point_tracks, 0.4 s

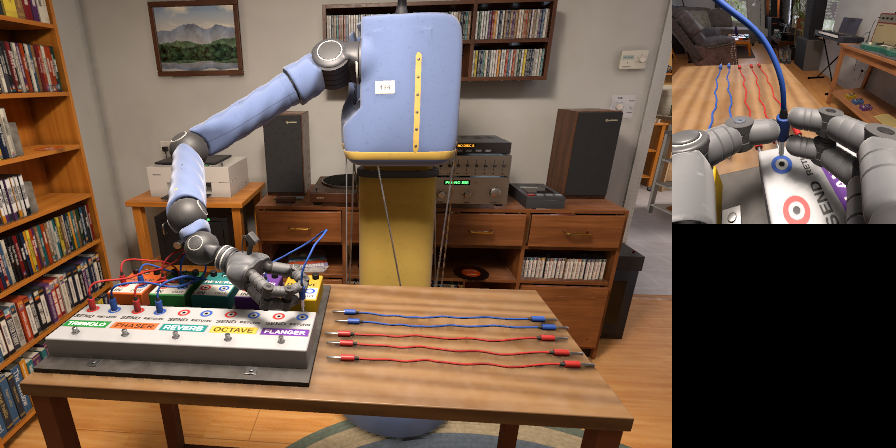R -73 146 864, 90 35 -28, -39 31 -87, 6, tips 0 -16 159, 15 13 159, -15 13 160. Base. Camera 537, -1 -95 -33
0: (253.4, 270.4, 0.897)
1: (303.6, 289.0, 0.875)
2: (298.0, 294.6, 0.853)
3: (0.000, -0.016, 0.159)
4: (0.015, 0.013, 0.159)
5: (-0.015, 0.013, 0.160)
base: (0.000, 0.000, 0.000)

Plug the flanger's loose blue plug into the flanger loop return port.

0: (253.4, 272.6, 0.898)
1: (302.7, 292.8, 0.874)
2: (298.3, 297.1, 0.857)
3: (0.000, -0.004, 0.152)
4: (0.015, 0.006, 0.156)
5: (-0.015, 0.001, 0.153)
